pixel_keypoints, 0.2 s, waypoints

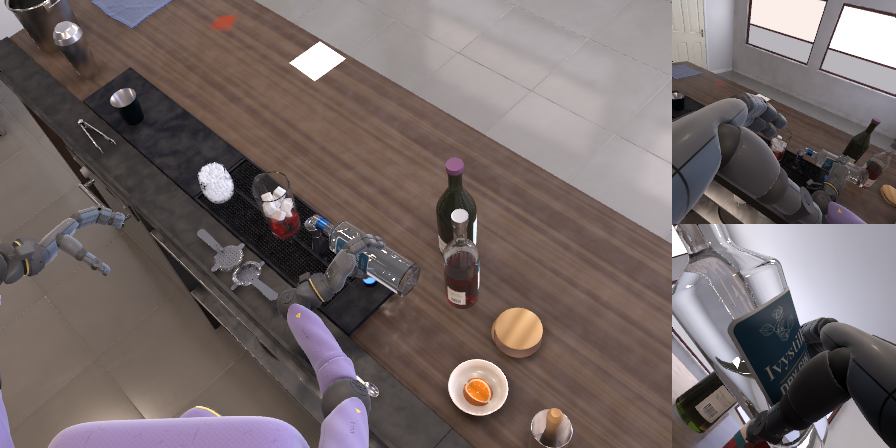R 83 75 1529, 93 -5 37, 17 -83 -53, 70, tips 19 -6 105, 26 80 107, 7 80 107. L -395 35 1213, 89 29 36, -3 82 -57, 83, tips 17 11 104, 26 -92 107, 7 -92 107. Camera 2472, -16 -57 -81

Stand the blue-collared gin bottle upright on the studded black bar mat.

R486555500532570497539528502t502534501i500478497m499488499 L203499500268566500280492500
